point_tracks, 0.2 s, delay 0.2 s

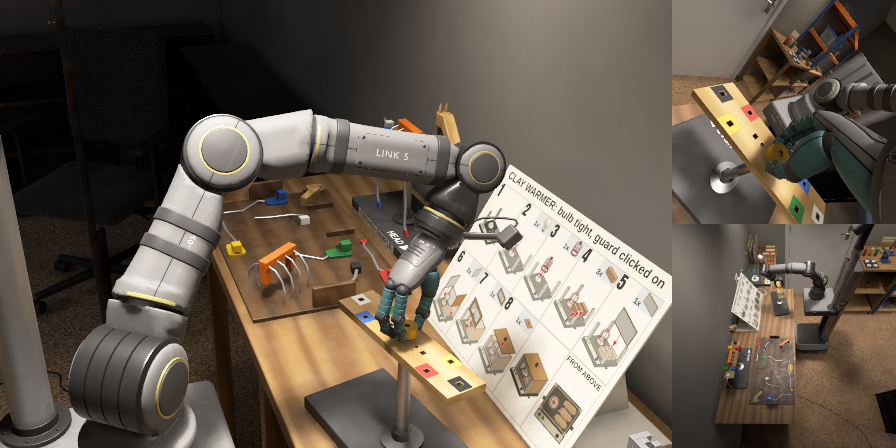R 90 128 996, -4 90 43, -78 25 -58, 22, tips 13 22 104, 21 56 106, 6 58 106. Base. Camera 761, 0 -90 -44
0: (414.7, 240.1, 0.945)
1: (418.7, 320.1, 1.009)
2: (394.6, 330.8, 0.984)
3: (0.013, 0.022, 0.104)
4: (0.021, 0.056, 0.106)
5: (0.006, 0.058, 0.106)
base: (0.000, 0.000, 0.000)

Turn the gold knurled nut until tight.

0: (415.1, 239.7, 0.945)
1: (418.7, 320.5, 1.007)
2: (394.0, 329.0, 0.987)
3: (0.014, 0.023, 0.104)
4: (0.020, 0.056, 0.106)
5: (0.006, 0.057, 0.106)
